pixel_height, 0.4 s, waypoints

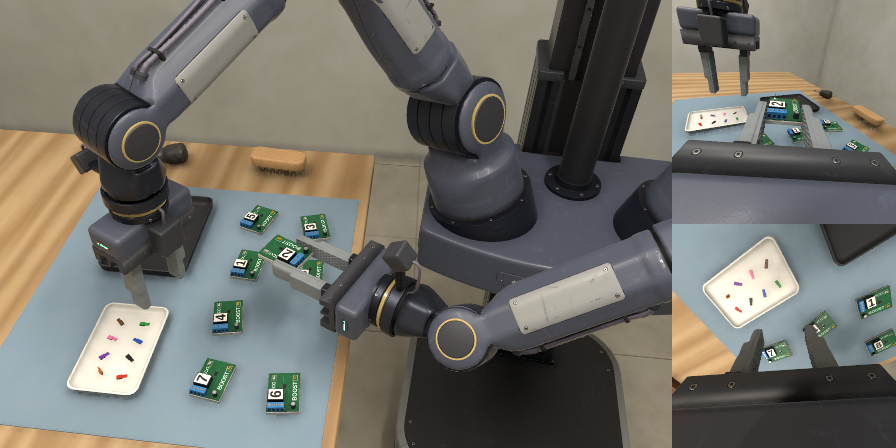R -216 584 547, -1 100 0, 55 0 84, 49. L -52 564 568, -84 0 54, 54 -1 84, 39. Camera 692, 0 67 74, 100 0 0

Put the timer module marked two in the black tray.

R238231140501500500511 L294257128500500500484
